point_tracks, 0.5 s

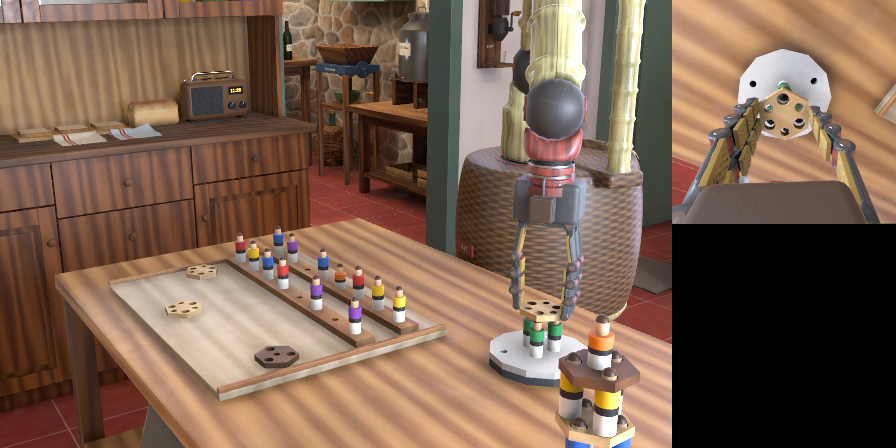R 302 109 1164, 2 96 28, -88 -12 45, 57. Base. Camera 537, -2 -96 -28
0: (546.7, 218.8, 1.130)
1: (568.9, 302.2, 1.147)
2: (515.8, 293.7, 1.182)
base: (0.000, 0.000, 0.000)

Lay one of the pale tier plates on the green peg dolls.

0: (546.1, 230.4, 1.136)
1: (564.9, 312.8, 1.154)
2: (518.6, 305.2, 1.184)
